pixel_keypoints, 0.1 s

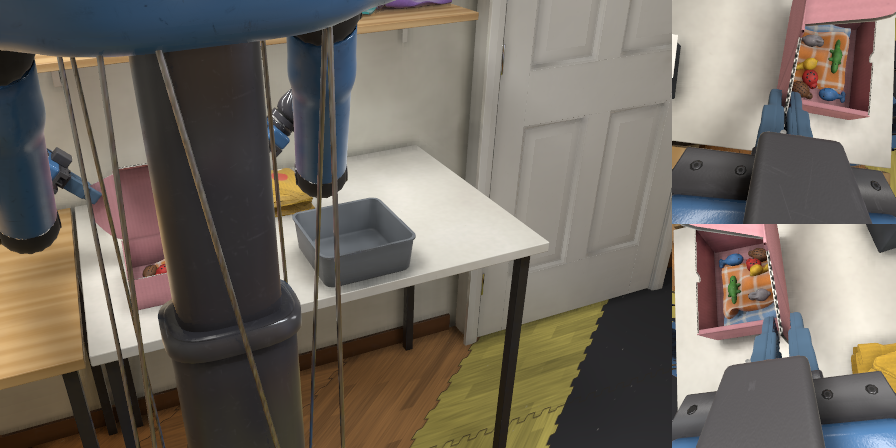R -212 -126 1505, -67 74 12, -35 -45 82, 14. L -515 -62 1412, 68 48 55, 36 43 -82, 7. Base. Camera 1584, -3 -88 -48

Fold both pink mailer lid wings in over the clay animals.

R438356499405420499401411499 L206411500258460498258450502 B500500500
